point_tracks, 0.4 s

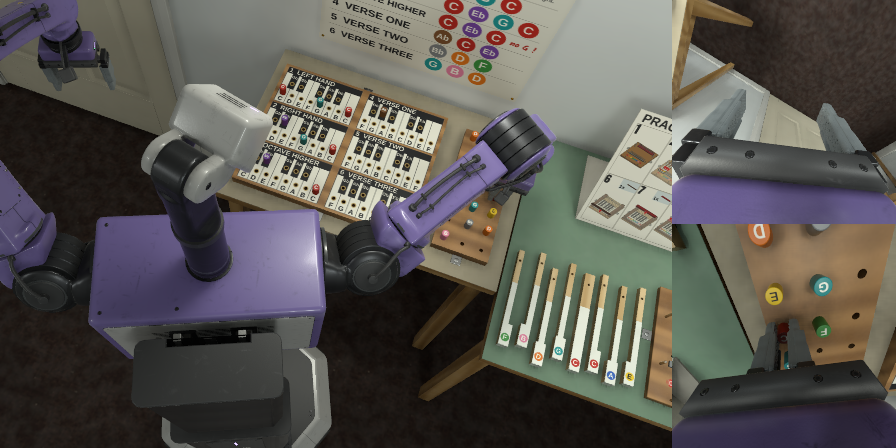R 385 -69 1436, -8 41 91, -94 -34 7, 15. L -509 -288 1219, -8 40 91, -99 4 -11, 94. Base. Camera 1290, 8 -40 -91
0: (514.0, 169.7, 1.327)
1: (503.4, 196.7, 1.435)
2: (489.2, 191.8, 1.437)
10: (64.4, 40.3, 1.110)
11: (54.4, 81.0, 1.213)
12: (112.9, 80.2, 1.225)
base: (0.000, 0.000, 0.000)

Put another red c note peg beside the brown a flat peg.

0: (511.6, 152.5, 1.289)
1: (499.5, 181.0, 1.397)
2: (487.7, 176.9, 1.399)
10: (64.4, 40.3, 1.110)
11: (54.4, 81.0, 1.213)
12: (112.8, 80.1, 1.225)
